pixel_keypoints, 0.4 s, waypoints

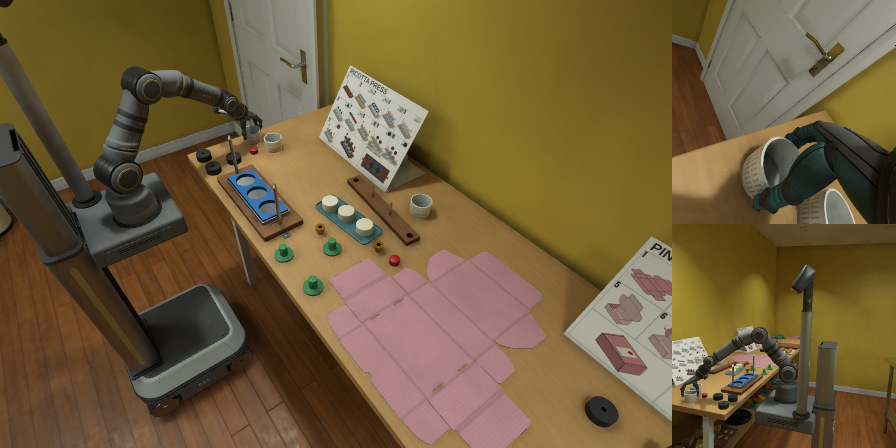R -336 -364 1587, 0 71 71, 53 -60 60, 65, tips 13 1 105, 20 79 106, 5 78 106. Base. Camera 1780, 0 -71 -71

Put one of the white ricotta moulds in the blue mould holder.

R410321500410368503421356496t500511500i499497500m500497500 B500500500
